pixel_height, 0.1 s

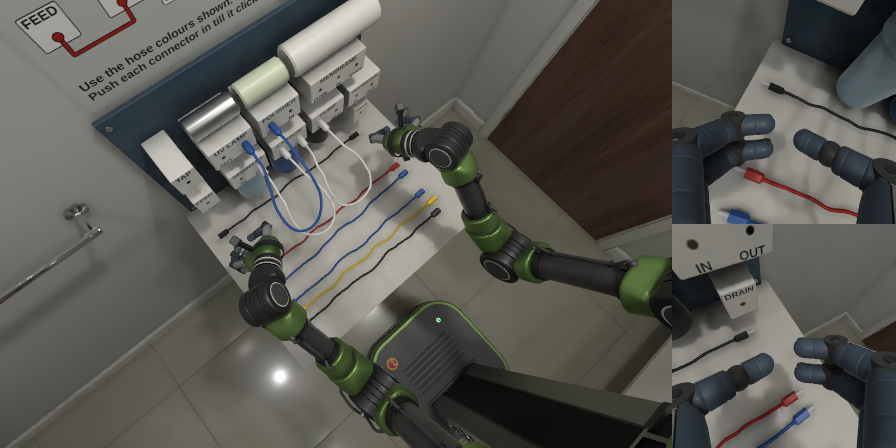R 162 820 507, -6 69 72, 96 -16 23, 15, tips 0 -17 129, 12 16 131, -12 15 130. L -202 859 208, -54 73 42, 53 -9 84, 15, tips 0 16 129, 12 -16 131, -12 -15 130. Base. Camera 991, 2 96 29, 100 -2 0

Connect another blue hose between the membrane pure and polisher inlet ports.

R396137138501517504501t500500500i500500500m500500501 L252255109493479503499t500500500i500499501m500499501 B500500500
